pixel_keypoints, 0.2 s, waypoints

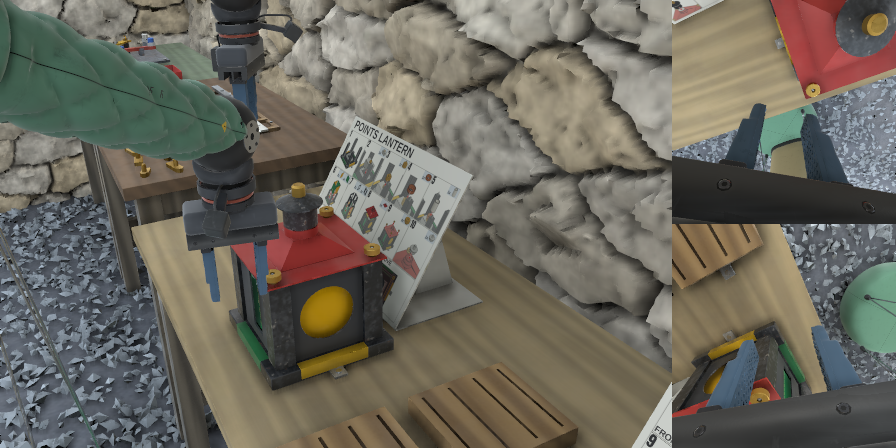R -127 82 827, 3 90 44, -97 13 -20, 50. L -146 -177 1046, 4 90 44, -14 44 -89, 34. Camera 660, -4 -90 -43

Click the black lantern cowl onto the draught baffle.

done
